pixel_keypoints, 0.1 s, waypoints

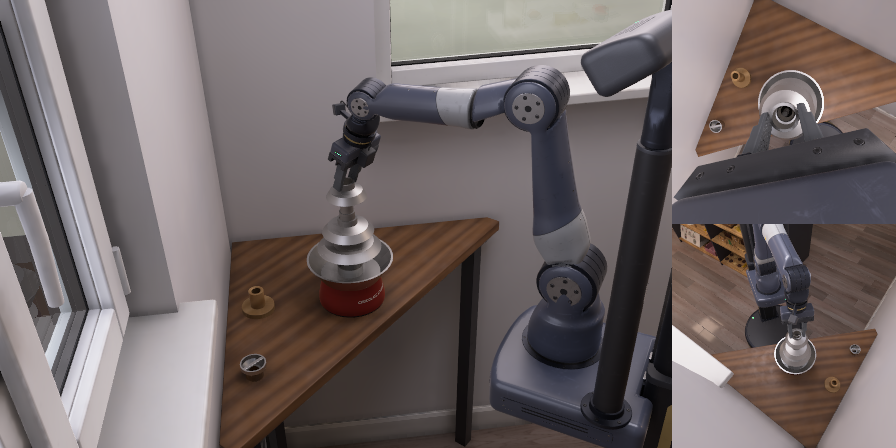R 21 -96 1608, -19 68 70, 67 -43 60, 38. Camera 1102, -6 -85 -53

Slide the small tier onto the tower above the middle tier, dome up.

R521390509502457511516444507
